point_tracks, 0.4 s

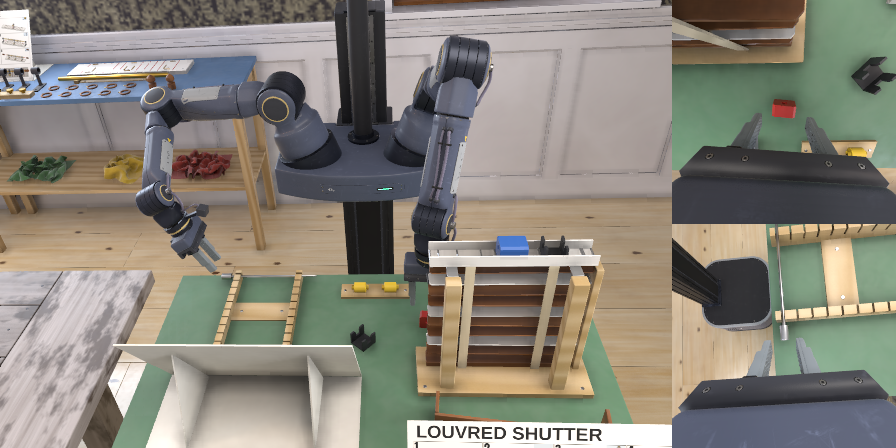R -316 97 1522, 53 70 48, -6 59 -80, 34. L 211 172 1334, 7 81 59, -98 -5 17, 62. Base. Camera 1019, -7 -80 -59
0: (182.0, 228.2, 1.465)
1: (214.6, 254.1, 1.544)
2: (209.8, 267.6, 1.501)
10: (429.7, 258.2, 1.263)
11: (409.9, 297.9, 1.341)
12: (446.8, 300.4, 1.327)
base: (0.000, 0.000, 0.000)

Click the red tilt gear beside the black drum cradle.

0: (181.9, 228.3, 1.465)
1: (214.6, 254.2, 1.544)
2: (209.7, 267.8, 1.501)
10: (429.0, 271.5, 1.285)
11: (409.6, 309.7, 1.363)
12: (445.8, 312.6, 1.348)
